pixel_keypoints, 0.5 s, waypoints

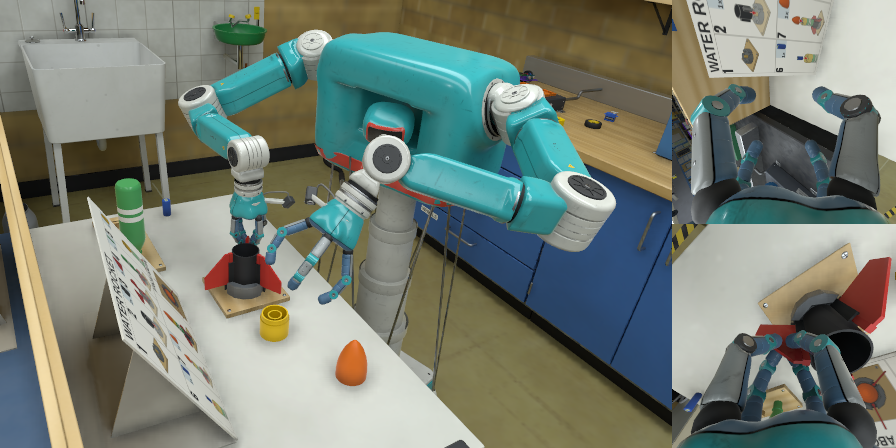R -198 36 1242, -8 85 52, -71 32 -63, 11, tips 0 -12 123, 12 0 123, 0 12 123, -12 0 124. L -55 79 807, -60 80 5, 3 -4 100, 82, tips 0 48 123, 47 0 123, 0 -48 123, -47 0 123. Base. Camera 1512, 9 -87 -48

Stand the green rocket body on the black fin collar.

R389389489389466477370464474t500493500i507500500m500507500r493500499 L510481500465570502458585497t500500500i501500500m500500500r500500500 B500500500
